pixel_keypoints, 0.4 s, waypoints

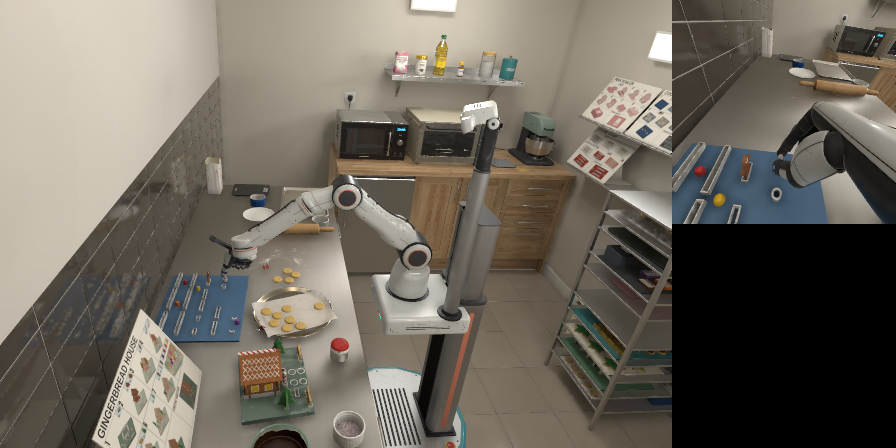R -455 191 1827, -50 72 48, 15 -47 87, 0, tips 22 53 176, 23 79 178, 9 62 103, -14 57 91, -30 56 82. Base. Camera 1100, 6 -89 -46

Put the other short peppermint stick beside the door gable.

R401531494t501509497i501491497m500500494r500500494l501502495 B500500500
